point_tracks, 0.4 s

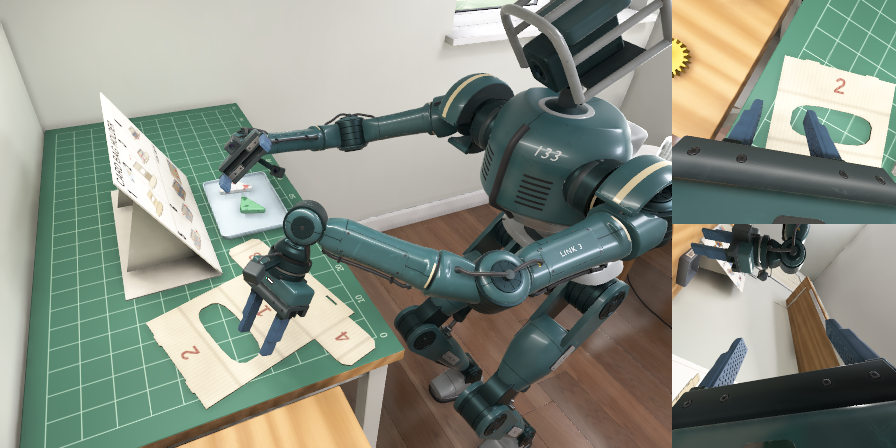R -175 -111 914, 18 34 -92, 71 -69 -12, 100. L -129 182 771, -40 88 25, -66 -46 59, 52. Base. Camera 698, 3 -80 -60
0: (244.1, 152.9, 1.025)
1: (222.9, 187.4, 0.921)
2: (265.8, 143.3, 0.907)
10: (283.3, 271.5, 0.741)
11: (243.5, 321.9, 0.792)
12: (268.6, 348.8, 0.750)
base: (0.000, 0.000, 0.000)

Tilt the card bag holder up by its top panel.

0: (244.4, 152.8, 1.025)
1: (223.0, 187.4, 0.921)
2: (266.1, 143.4, 0.907)
10: (284.0, 278.5, 0.754)
11: (244.8, 327.6, 0.805)
12: (269.5, 354.4, 0.762)
